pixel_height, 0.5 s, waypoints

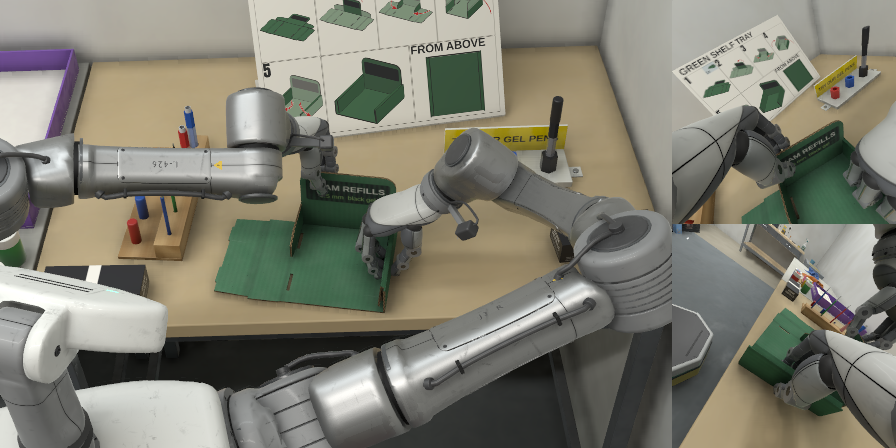R 46 1086 1015, -3 100 1, -99 -3 15, 6, tips 18 44 133, 26 66 136, 6 66 137, -13 65 131. L -50 1005 1114, 19 98 -3, -22 2 -97, 9, tips 17 -39 134, 25 -65 136, 7 -64 135, -12 -62 131. Base. Camera 1107, -2 70 71, 100 3 0

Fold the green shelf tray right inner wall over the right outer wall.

R393266018500501500495t504520492i498490497m500492497r501490496 L300171142500500501540t496522500i499480499m499479500r501478500 B500500500
